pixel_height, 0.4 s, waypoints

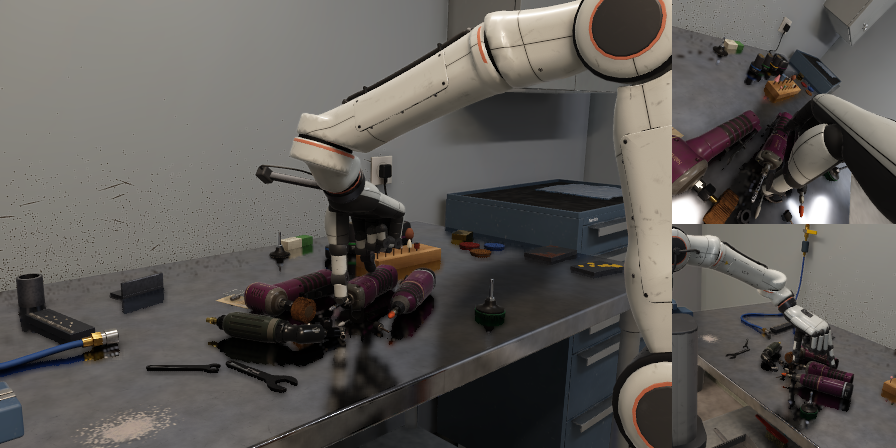R 38 285 1010, 6 99 14, 42 -15 89, 75, tips 21 0 179, 22 130 181, 9 62 96, -14 59 83, -32 57 76. Camera 347, 0 19 98, 100 -1 0

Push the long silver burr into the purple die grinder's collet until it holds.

R353273063500505500522t501485497i500518495m500500509r499497511l501499508
